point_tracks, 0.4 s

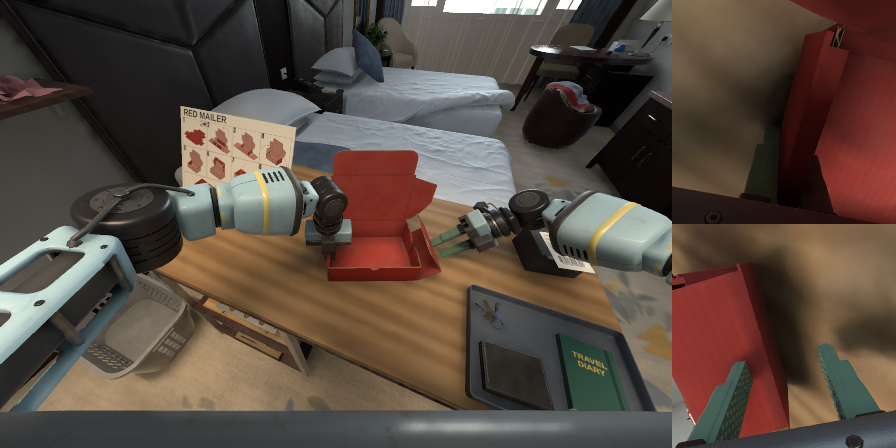R 280 64 600, -76 46 46, 65 52 55, 54. L -18 86 623, 1 68 73, 100 -1 0, 9. Base. Head 0 47. Camera 530, 0 -68 -73
0: (487.6, 226.6, 0.545)
1: (433.9, 240.1, 0.580)
2: (444.7, 252.9, 0.621)
10: (327.2, 225.0, 0.535)
11: (333.9, 254.0, 0.623)
12: (323.3, 254.1, 0.623)
base: (0.000, 0.000, 0.000)
head: (0.000, 0.819)

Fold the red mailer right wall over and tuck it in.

0: (472.4, 221.1, 0.531)
1: (419.1, 236.7, 0.570)
2: (430.7, 248.5, 0.606)
10: (327.1, 226.9, 0.541)
11: (333.5, 255.6, 0.629)
12: (323.6, 255.7, 0.629)
